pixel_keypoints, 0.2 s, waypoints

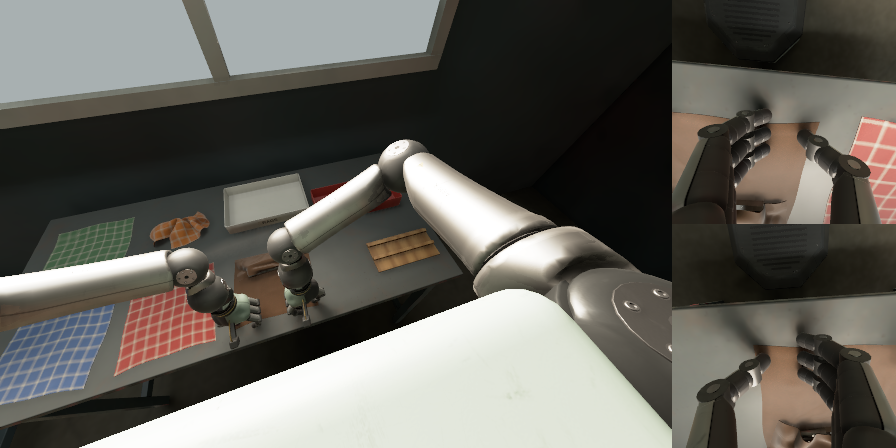R -93 242 696, 0 58 81, -95 25 -19, 30, tips 0 -25 145, 23 23 146, 0 23 146, -23 23 147. L -271 284 665, 0 58 81, -95 26 -18, 29, tips 0 24 145, 23 -23 147, 0 -23 146, -23 -23 146. Base. Head -18 54. Camera 1544, 0 -59 -81

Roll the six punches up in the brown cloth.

R465595504475612502463618504t500504500i500496500m500496500r500495500 L394624505403644505417638503t500495500i500505500m500505500r500504500 B500500500
